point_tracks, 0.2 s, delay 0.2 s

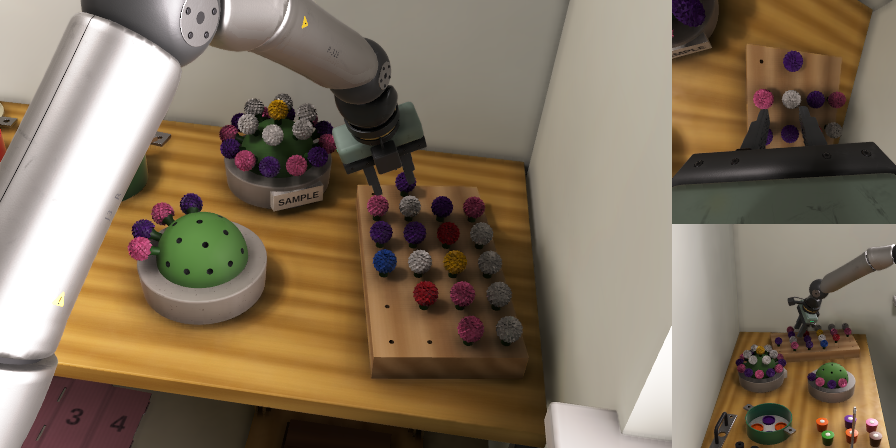R 80 -62 1065, 24 52 82, 94 -33 -7, 38. Camera 736, 4 -78 -62
0: (374.4, 125.3, 0.967)
1: (372.2, 185.5, 1.067)
2: (410.9, 172.0, 1.063)

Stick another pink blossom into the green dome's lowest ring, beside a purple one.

0: (443.3, 148.7, 0.962)
1: (423.2, 187.8, 1.076)
2: (463.7, 182.3, 1.071)
